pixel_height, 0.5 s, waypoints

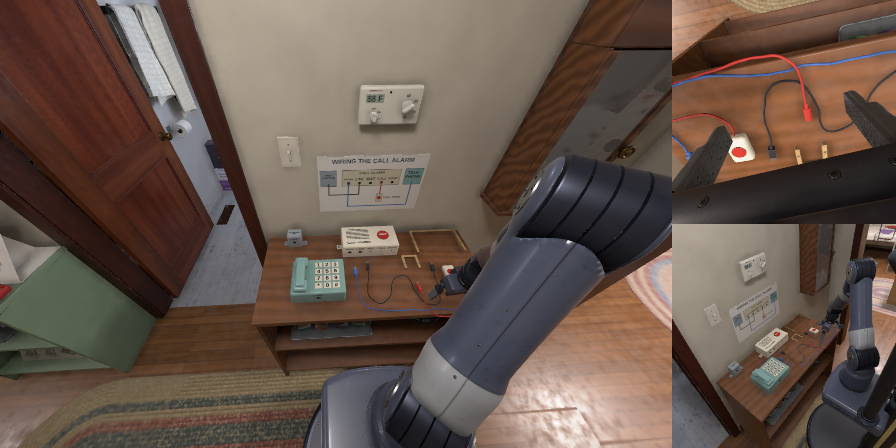R 361 655 361, -3 98 20, -99 0 -16, 110. Base. Head -3 44. Camera 788, 0 69 72, 100 0 0

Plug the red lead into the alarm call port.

R436284108500503500459 B500500500
